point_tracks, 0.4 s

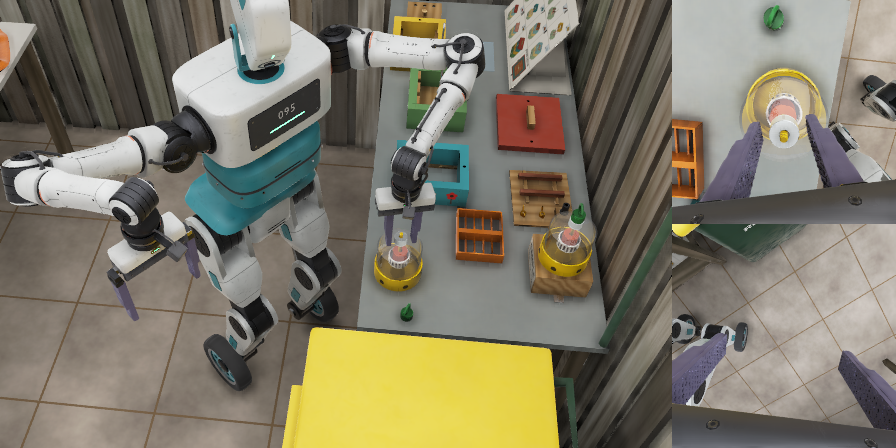R -323 126 1391, 1 63 78, -73 53 -42, 128. L 156 33 1781, 1 63 78, -99 11 -8, 50. Base. Camera 1549, -1 -63 -78
0: (150.2, 251.9, 1.298)
1: (195.0, 268.3, 1.422)
2: (129.4, 313.2, 1.360)
10: (403.4, 204.6, 1.687)
11: (385.7, 238.6, 1.778)
12: (414.3, 235.2, 1.784)
base: (0.000, 0.000, 0.000)

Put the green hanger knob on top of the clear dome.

0: (150.4, 251.8, 1.298)
1: (195.2, 268.2, 1.422)
2: (129.6, 313.2, 1.359)
10: (404.1, 202.0, 1.677)
11: (386.3, 236.3, 1.767)
12: (415.0, 233.0, 1.773)
